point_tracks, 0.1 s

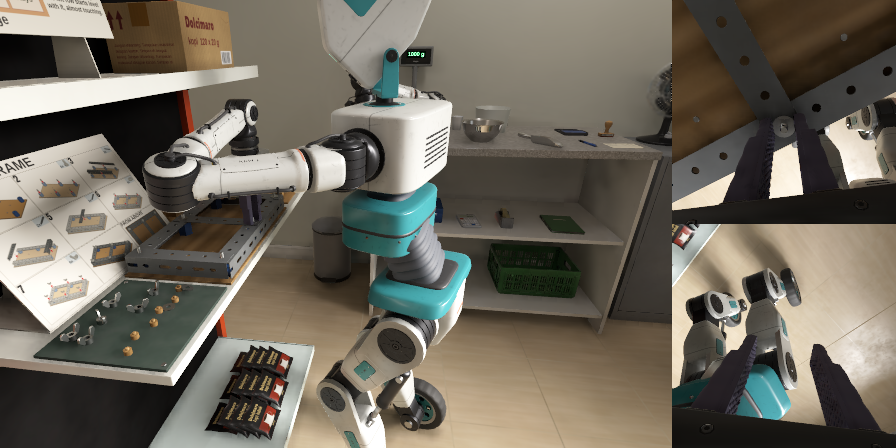R 129 -226 1323, 16 97 15, 86 -22 45, 56. L -213 -16 987, 2 92 40, 48 -36 80, 21. Base. Camera 435, -1 -92 -40
0: (367.4, 121.1, 1.305)
1: (363.4, 158.3, 1.306)
2: (381.7, 155.2, 1.341)
10: (246.4, 170.9, 0.939)
11: (256.7, 213.8, 1.004)
12: (246.1, 219.4, 0.971)
base: (0.000, 0.000, 0.000)

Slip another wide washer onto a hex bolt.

10: (246.4, 170.9, 0.939)
11: (258.0, 213.1, 1.008)
12: (244.6, 220.2, 0.966)
